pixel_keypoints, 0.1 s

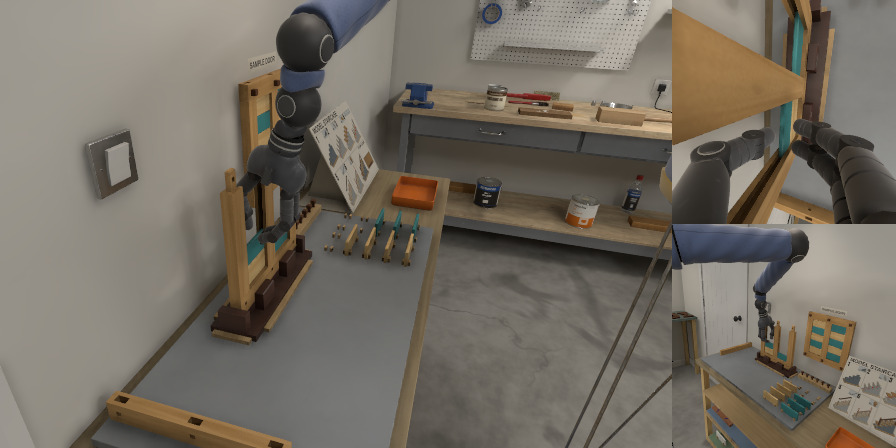R -154 5 882, -34 78 52, 89 45 -8, 21, tips 0 -23 177, 15 21 178, -15 21 178. Base. Camera 637, 4 -88 -46

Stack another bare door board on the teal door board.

R456422486430492487451507486t500500500i500500500m500500500 B500500500
